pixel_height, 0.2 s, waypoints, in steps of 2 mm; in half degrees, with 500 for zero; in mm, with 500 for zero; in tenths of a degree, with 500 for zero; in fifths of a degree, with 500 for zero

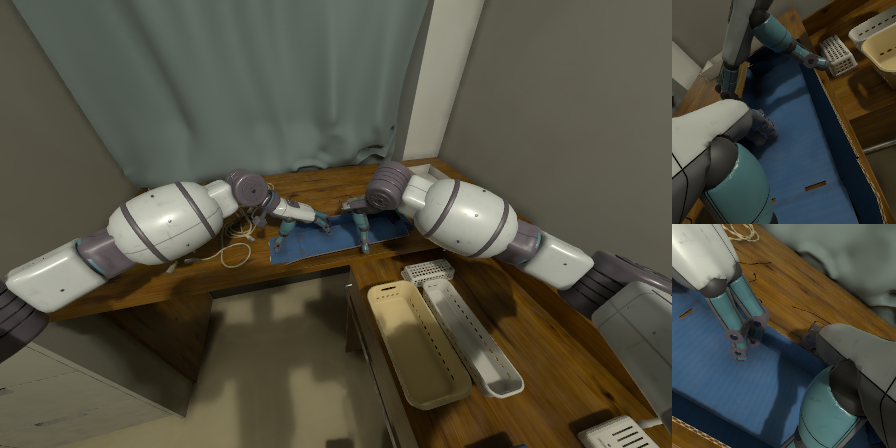R 66 485 529, 1 100 -7, -29 7 96, 119, tips 22 -18 147, 29 153 134, 6 154 135. L -102 499 512, 1 100 2, -89 2 -46, 119, tips 21 27 144, 30 -143 146, 6 -144 146. Base. Head -9 40. Camera 611, 0 64 77, 100 0 0

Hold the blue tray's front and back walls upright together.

R356234061500500500500t501517506i500485507m500493503 L303242051499500500500t499497501i500500500m498501501 B500500500
